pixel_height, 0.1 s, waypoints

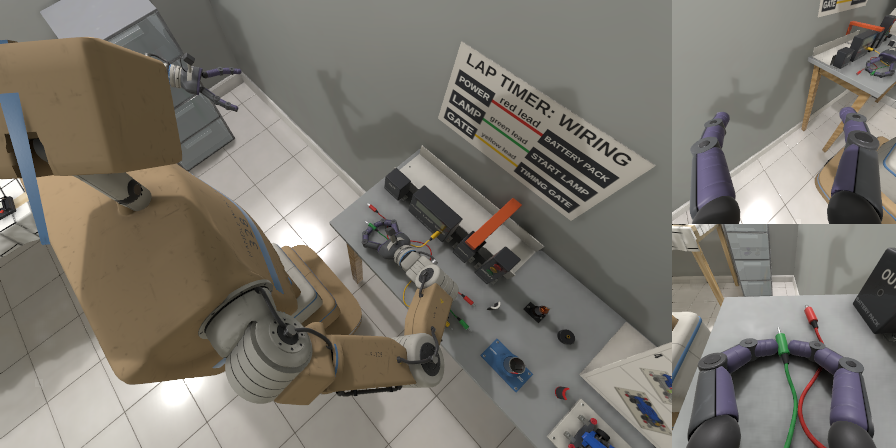R 30 913 362, -51 44 74, 83 1 56, 9, tips 0 -14 130, 0 12 131. L -369 720 744, 91 41 4, 6 -2 -100, 126, tips 0 75 146, 0 -74 147. Base. Camera 917, -8 92 38, 100 9 0

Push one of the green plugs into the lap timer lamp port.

R371225001501500499491t500517488i500475480 L234088197500500500500 B500501500
